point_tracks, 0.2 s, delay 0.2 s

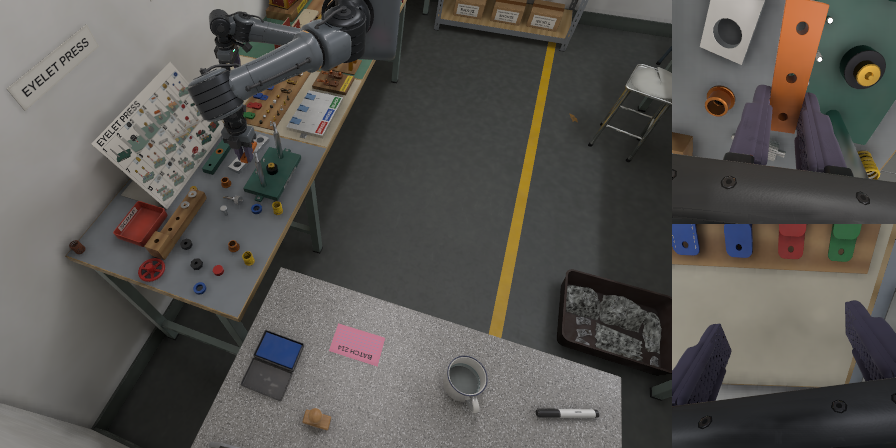R -392 -574 1597, 4 56 83, -12 82 -55, 94. L -306 -229 1399, 3 56 83, 96 20 -18, 23. Base. Camera 1919, -4 -56 -83
0: (225.4, 45.6, 1.497)
1: (237.1, 65.1, 1.628)
2: (229.4, 83.6, 1.565)
10: (236.1, 128.5, 1.300)
11: (250.3, 156.3, 1.395)
12: (238.4, 154.1, 1.403)
base: (0.000, 0.000, 0.000)

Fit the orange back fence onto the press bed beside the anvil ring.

0: (225.4, 45.7, 1.497)
1: (237.0, 65.1, 1.628)
2: (229.4, 83.6, 1.565)
10: (245.0, 136.3, 1.319)
11: (257.4, 163.2, 1.414)
12: (248.2, 160.9, 1.422)
